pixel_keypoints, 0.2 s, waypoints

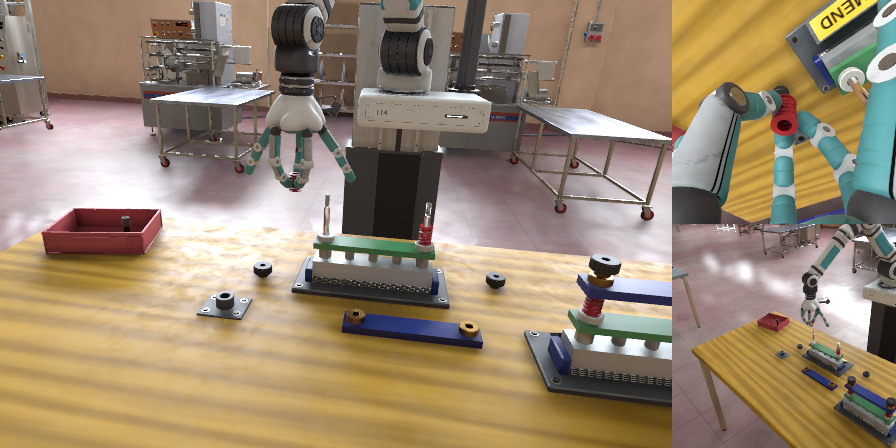R -75 -83 840, -5 93 36, -13 36 -93, 18, tips 0 -17 146, 98 -32 141, 10 14 146, -10 13 147, -95 -31 143. Camera 411, 4 -93 -37

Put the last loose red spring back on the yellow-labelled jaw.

R475307450475411446473417461t500509495i497501501m495493496r506492495l502500501
